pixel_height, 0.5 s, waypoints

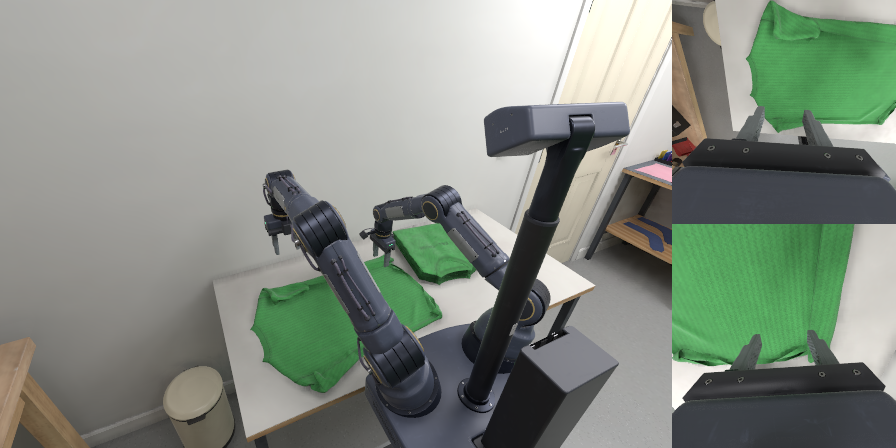R 179 905 1120, 0 100 0, -48 0 88, 66. L -158 655 868, 0 100 0, 91 0 41, 55. Base. Camera 1016, 0 55 84, 100 1 0

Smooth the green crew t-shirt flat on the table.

R380258112500500500500 L287246362500500500501 B532545502
